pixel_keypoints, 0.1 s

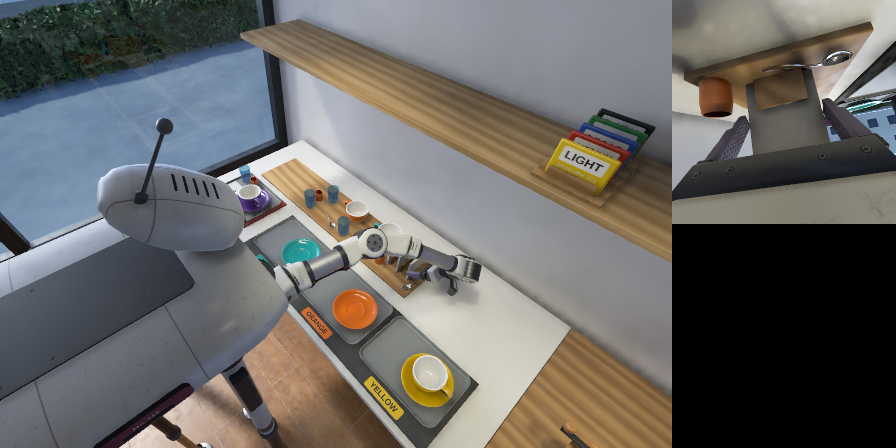R 318 159 1302, -51 3 86, -75 47 -46, 102. Base. Camera 1123, 1 -69 -72

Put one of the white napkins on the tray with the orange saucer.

R607565500591550498573573502 B500500500
